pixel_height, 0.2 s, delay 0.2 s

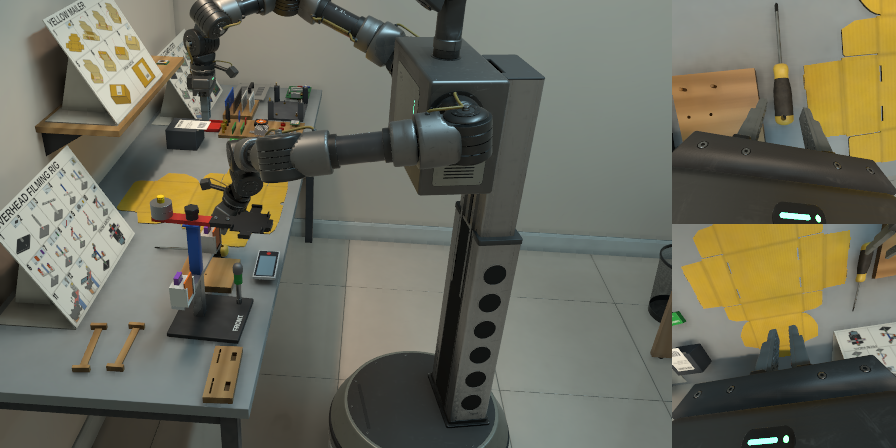R -340 704 1801, 0 100 0, 0 0 -100, 15. L -280 935 1534, -41 90 15, 38 1 93, 47. Base. Camera 1002, 2 50 86, 100 -4 0

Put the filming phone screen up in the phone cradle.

R205114298 L245239075484568479519 B500500500
